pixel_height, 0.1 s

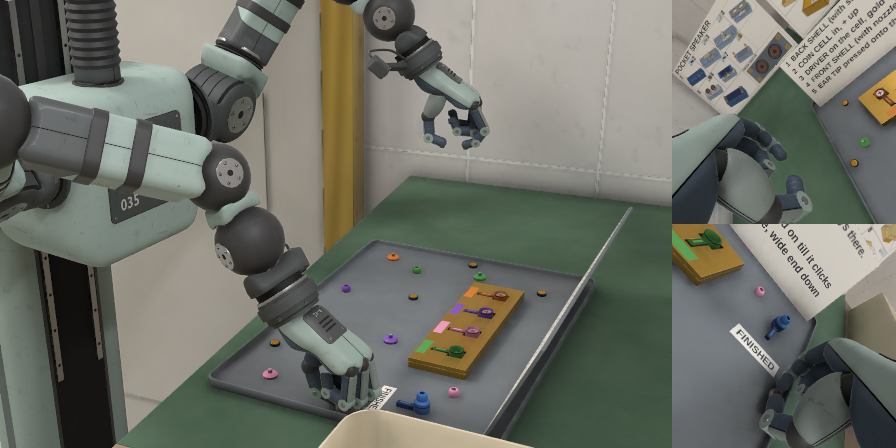R 1 540 851, 0 100 0, 87 0 -49, 1, tips 15 28 91, 16 47 92, 5 37 60, -8 34 53. L 156 382 1251, -2 100 0, -97 -2 23, 10, tips 14 -23 91, 14 -56 92, 5 -36 62, -8 -34 55. Base. Camera 549, 0 36 93, 100 1 0

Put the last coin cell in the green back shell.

R341403015500500500499t500502499i500497499m500500500r500501499 L453148168t500500500i500500500m500500500r500500500 B500500500
